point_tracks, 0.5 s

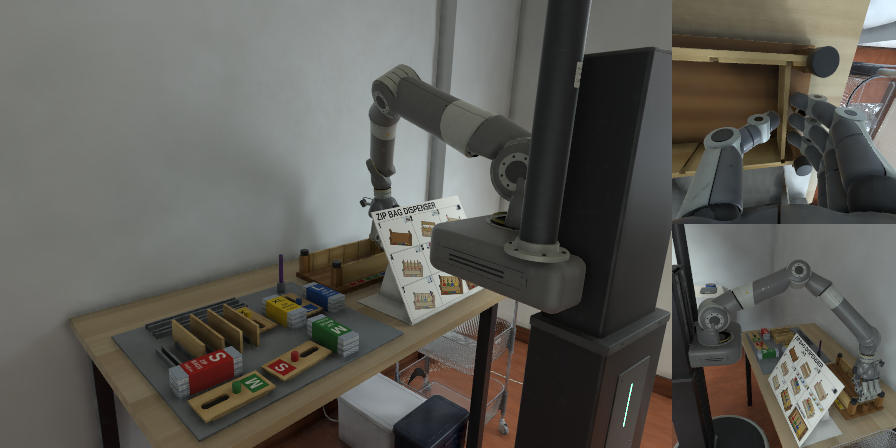R 177 68 1497, 10 93 35, 72 -31 62, 11, tips 0 -18 176, 30 16 179, 0 16 178, -30 16 178. Base. Camera 493, 2 -97 -24
0: (382.8, 210.3, 1.456)
1: (382.0, 243.6, 1.488)
2: (387.7, 240.7, 1.507)
3: (0.000, -0.018, 0.176)
4: (0.030, 0.016, 0.179)
5: (0.000, 0.016, 0.178)
6: (-0.030, 0.016, 0.178)
base: (0.000, 0.000, 0.000)

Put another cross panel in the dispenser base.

0: (381.1, 203.3, 1.439)
1: (380.1, 237.4, 1.471)
2: (386.3, 234.3, 1.491)
3: (0.000, -0.019, 0.176)
4: (0.030, 0.017, 0.178)
5: (0.000, 0.017, 0.178)
